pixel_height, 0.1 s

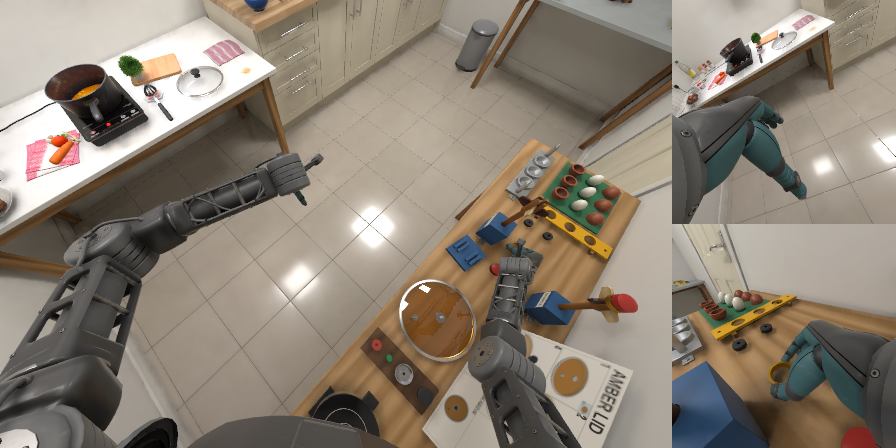R 689 831 258, 18 74 65, 97 0 -26, 24, tips 15 19 124, 16 72 126, 6 44 71, -10 40 63. L -140 596 362, 14 99 1, 75 -10 -65, 96, tips 15 12 123, 21 -106 124, 4 -106 125, -13 -107 122. Base. Camera 853, 0 92 39, 100 0 0

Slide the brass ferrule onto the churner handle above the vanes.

R522245051500500500485t501514498i501486497m500500498r500500498 L289191257 B500500500
